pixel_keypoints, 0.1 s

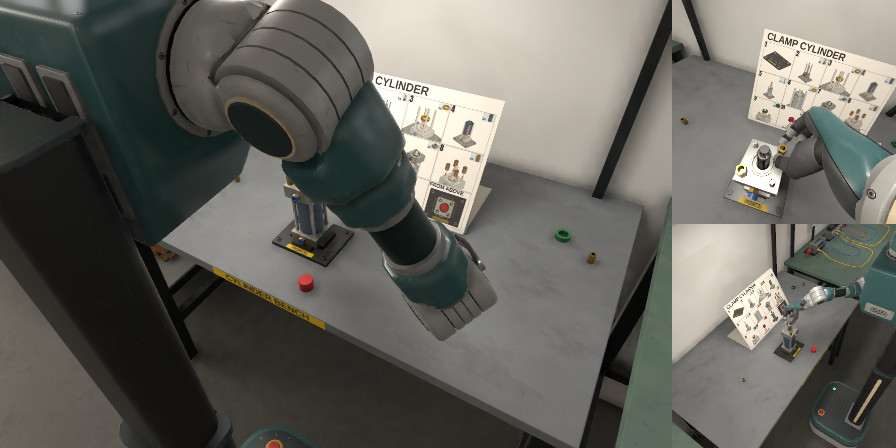R -30 -112 984, -30 51 80, 57 -57 58, 6, tips 14 32 124, 16 60 125, 7 45 62, -10 42 56, -22 42 50. Base. Camera 771, -6 -74 -67

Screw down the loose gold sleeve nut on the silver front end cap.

R507350518484424496486411504t500498500i500500499m500500501r500500500l500500500 B500500500
